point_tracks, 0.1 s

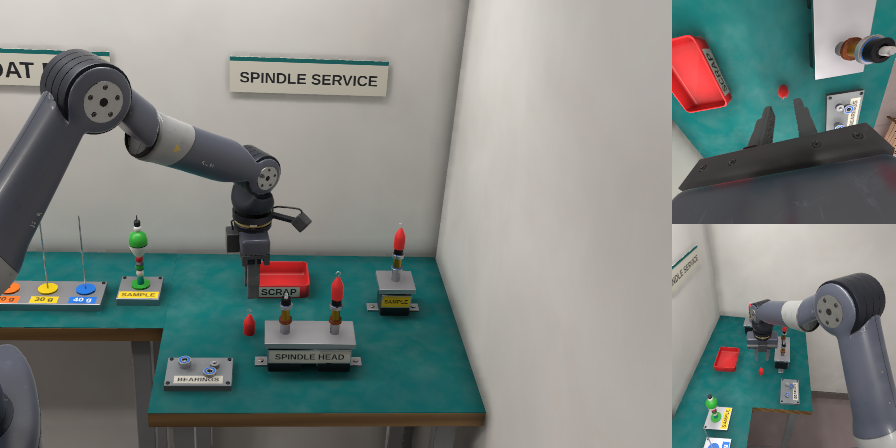R -149 108 1502, -6 88 47, 19 47 -86, 30. Base. Camera 921, 6 -88 -48
0: (251.8, 224.6, 1.445)
1: (249.1, 277.1, 1.523)
2: (252.2, 292.2, 1.480)
base: (0.000, 0.000, 0.000)

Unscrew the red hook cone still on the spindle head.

0: (257.5, 208.1, 1.426)
1: (256.5, 262.1, 1.504)
2: (255.5, 277.0, 1.460)
